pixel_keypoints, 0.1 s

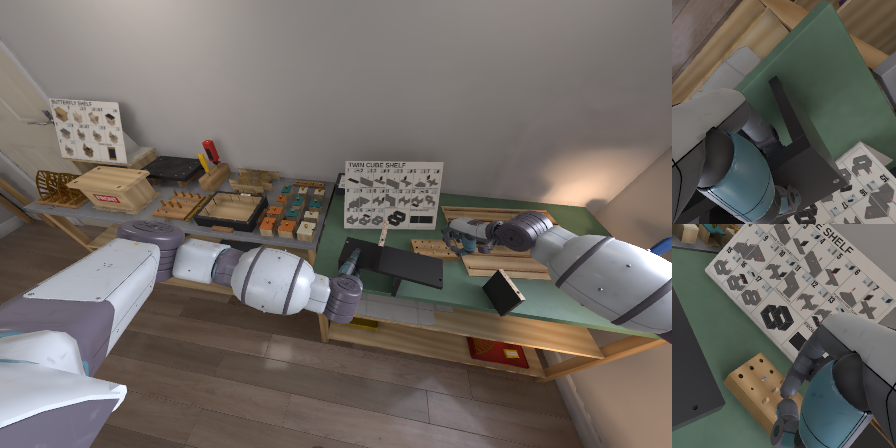R 406 84 789, -1 65 76, -32 -72 62, 0, tips 24 46 133, 28 69 135, 9 55 79. L 71 114 778, 35 -66 66, -1 -71 -71, 10, tips 22 -41 153, 30 -71 155, 6 -71 153. Base. Camera 755, 0 -71 -71

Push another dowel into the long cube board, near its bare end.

R629506434615544440611537441t501506498i501495498m500500500 L508591500520544505519550495t501484495i499508498m500507497 B500500500
